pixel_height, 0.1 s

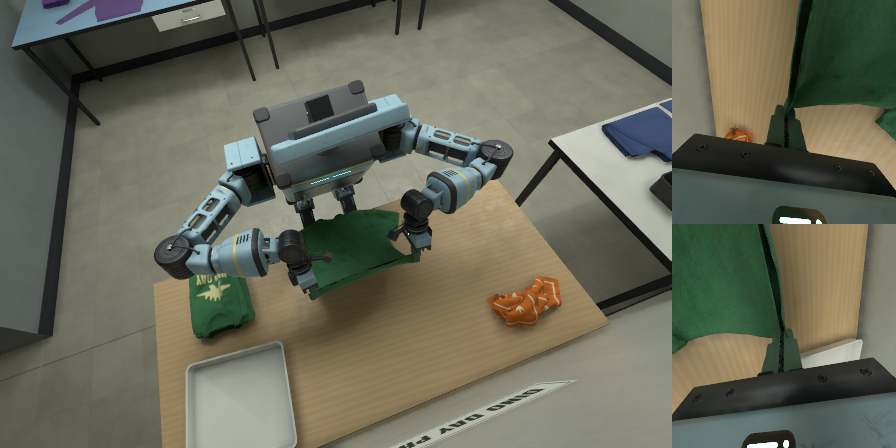R -137 942 284, 20 92 -35, 36 -39 -85, 3. L 190 944 394, 7 92 -39, -24 40 88, 3. Base. Camera 1131, -6 87 49, 100 7 0

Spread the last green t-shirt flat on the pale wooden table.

R316299175505503500502 L417263172504497503497 B500500500
